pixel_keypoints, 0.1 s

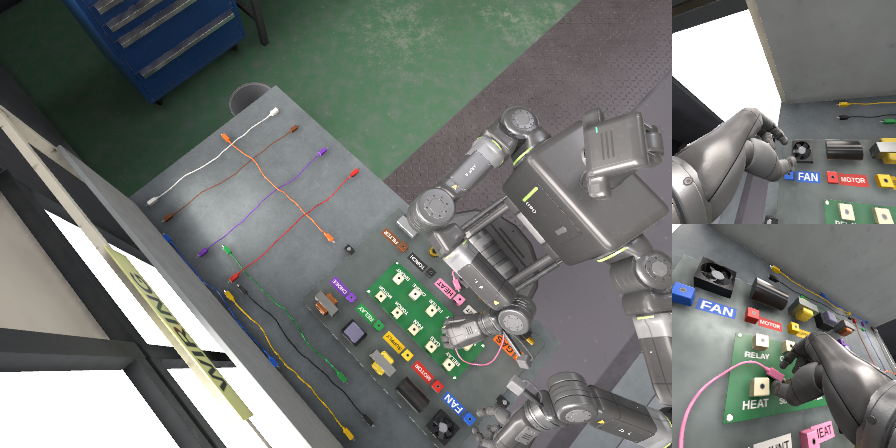R 319 312 1078, 1 33 94, -96 28 -9, 11, tips 15 28 124, 16 65 125, 6 44 74, -10 40 66, -21 39 60. L 318 440 887, -33 17 93, 39 -87 30, 11, tips 15 -28 124, 15 -65 125, 6 -44 74, -10 -40 66, -22 -39 60. Base. Camera 1169, -1 -33 -94

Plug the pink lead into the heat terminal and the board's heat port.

R630668505620670504612674505t500500500i500500500m500500500r500500500l500500500 L682820500643781501639806499t500500500i500500500m500500500r500500500l500500499
